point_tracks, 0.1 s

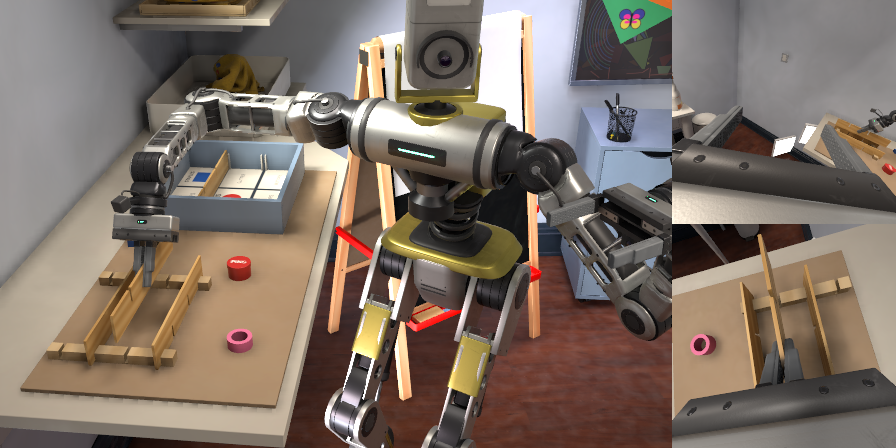R -355 104 1394, -5 100 -7, -99 -4 10, 4. L 324 17 984, -91 27 -32, -41 -43 81, 110. Base. Camera 859, -1 -88 -48
0: (146.2, 214.6, 1.403)
1: (148.4, 279.8, 1.393)
2: (135.6, 279.2, 1.395)
10: (655.8, 211.6, 1.022)
11: (552.3, 214.9, 1.037)
12: (619.9, 259.1, 0.932)
base: (0.000, 0.000, 0.000)

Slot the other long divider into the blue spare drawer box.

0: (145.2, 208.1, 1.396)
1: (146.4, 273.5, 1.387)
2: (135.6, 273.0, 1.389)
